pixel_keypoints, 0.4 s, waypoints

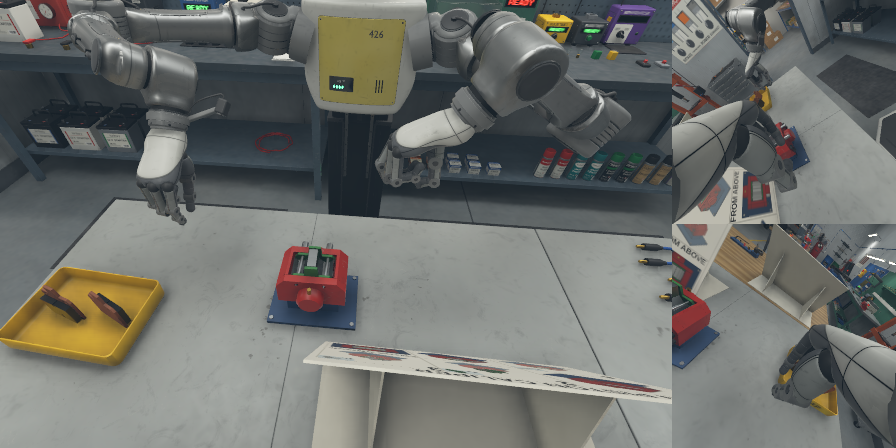R -280 -23 620, -1 72 69, -15 68 -71, 8, tips 16 33 135, 16 68 136, 7 47 80, -11 43 71. L 121 -66 570, -2 72 70, 100 5 -3, 12, tips 16 -31 122, 18 -72 123, 7 -47 80, -11 -43 71. Camera 1463, 1 -72 -69

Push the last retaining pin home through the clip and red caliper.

done
